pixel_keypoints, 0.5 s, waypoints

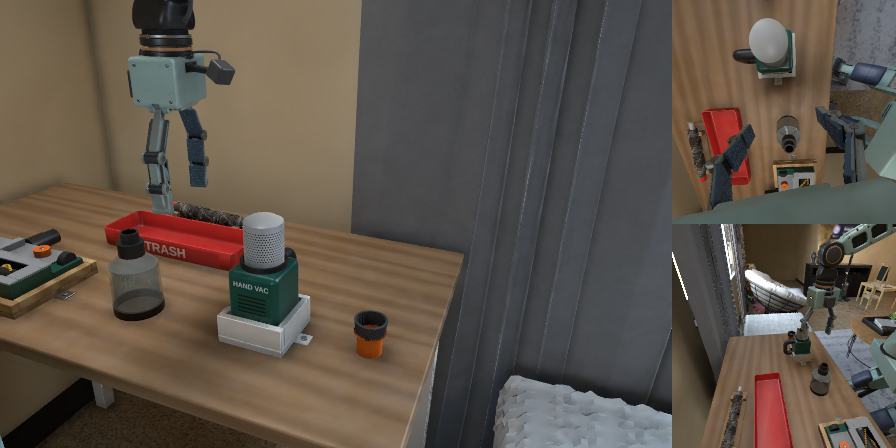R -219 -48 698, -2 92 39, -15 38 -91, 105. Base. Camera 448, 3 -92 -39

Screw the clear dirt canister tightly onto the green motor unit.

R280352551284453534301493565 B501500500
